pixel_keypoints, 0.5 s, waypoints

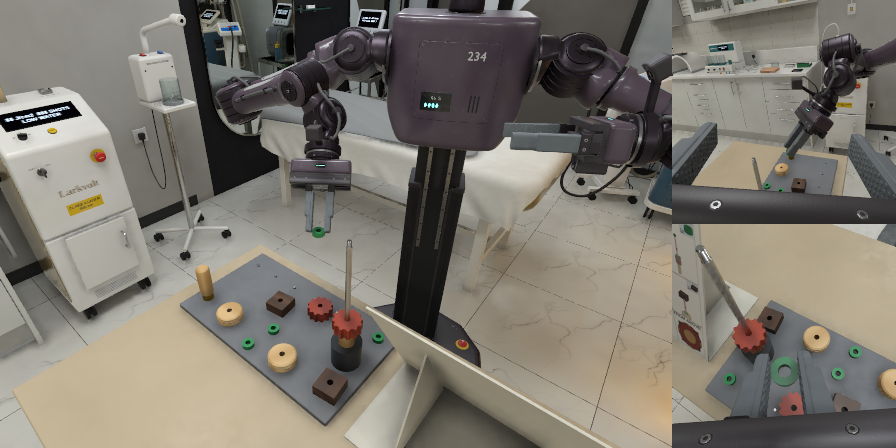R -32 3 718, -5 98 -17, -100 -4 6, 22. L 248 -122 539, -95 -11 29, 30 -33 89, 110. Base. Camera 1448, 1 -84 -54

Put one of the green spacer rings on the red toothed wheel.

R510383352514491349501490347 L779372499674358499684376499 B500500500
